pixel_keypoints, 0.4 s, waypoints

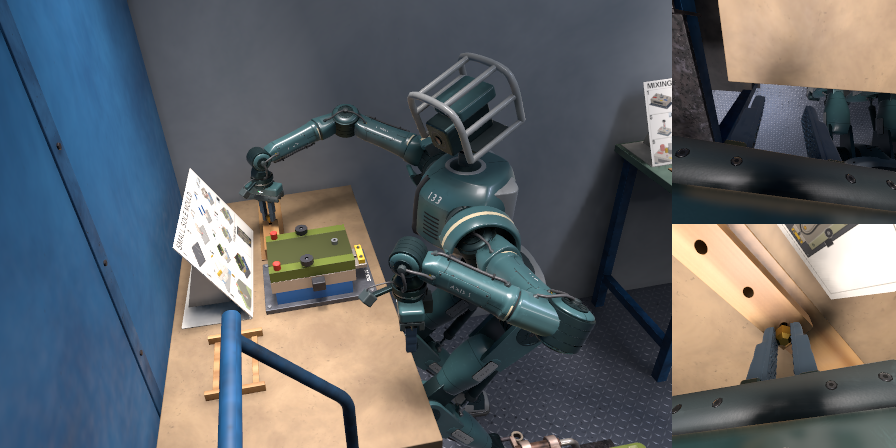R -217 -24 1780, 8 83 56, -93 -14 34, 16. L 152 233 1135, 9 83 56, 0 -56 83, 42. Base. Camera 1818, -8 -83 -55

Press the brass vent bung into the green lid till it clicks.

R442416425450468431444468425 L571601500 B500500500
